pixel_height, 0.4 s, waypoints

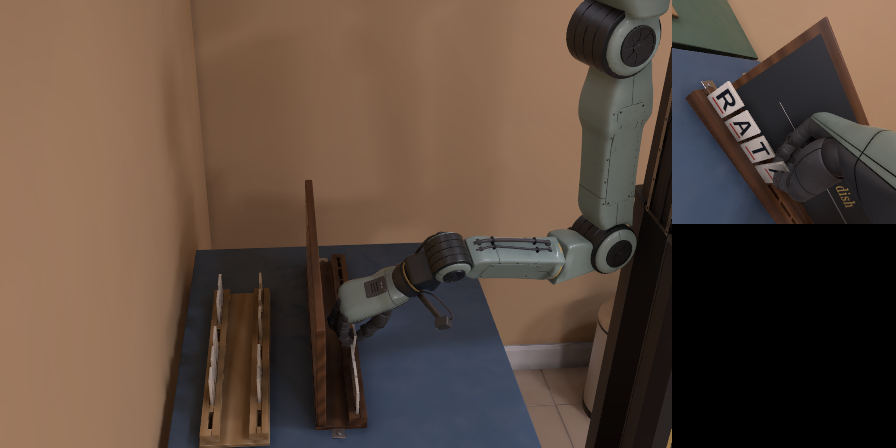R 33 985 1277, -19 91 38, -97 -12 -20, 1, tips 19 45 148, 31 66 149, 8 64 149, -13 52 67. Camera 1060, 0 50 86, 100 0 0

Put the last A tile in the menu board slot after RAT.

R350339063500500500499t500507498i499497498m500497498r500499500
